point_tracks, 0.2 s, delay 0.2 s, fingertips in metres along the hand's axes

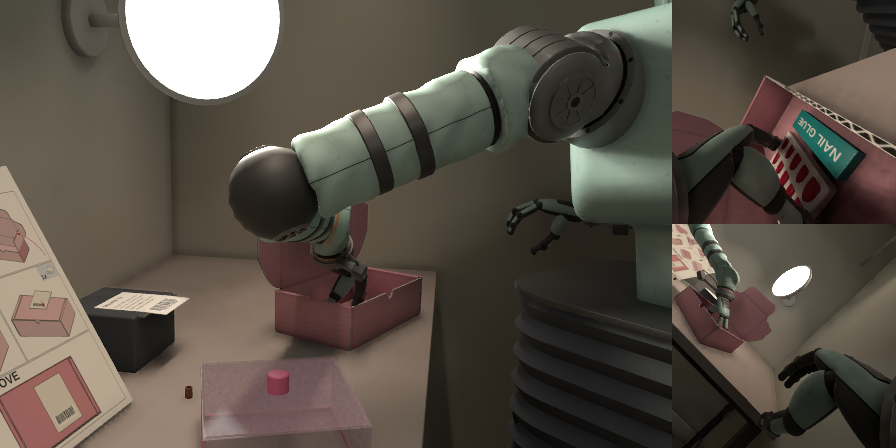R 349 28 1233, -63 74 24, -76 -65 1, 43, tips 12 11 104, 18 67 105, 4 67 105. L 9 144 1065, -21 92 32, -56 15 -82, 81, tips 13 17 100, 17 -91 103, 4 -94 103. Base. Camera 1120, 3 -98 -17
0: (569.0, 189.5, 1.204)
1: (536.0, 249.2, 1.232)
2: (510.0, 227.1, 1.233)
3 thumb: (0.012, 0.011, 0.104)
4 index: (0.018, 0.067, 0.105)
5 middle: (0.004, 0.067, 0.105)
10: (357.5, 244.1, 1.027)
11: (322.8, 321.0, 1.024)
12: (357.4, 304.6, 1.106)
13 thumb: (0.013, 0.017, 0.100)
14 index: (0.017, -0.091, 0.103)
15 middle: (0.004, -0.094, 0.103)
base: (0.000, 0.000, 0.000)

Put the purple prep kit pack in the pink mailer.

0: (569.1, 189.5, 1.204)
1: (536.1, 249.2, 1.232)
2: (510.1, 227.1, 1.233)
4 index: (0.018, 0.068, 0.105)
5 middle: (0.004, 0.068, 0.105)
10: (357.7, 233.1, 1.024)
11: (322.8, 310.2, 1.021)
12: (357.5, 294.5, 1.103)
13 thumb: (0.013, 0.016, 0.101)
14 index: (0.017, -0.094, 0.101)
15 middle: (0.003, -0.094, 0.103)
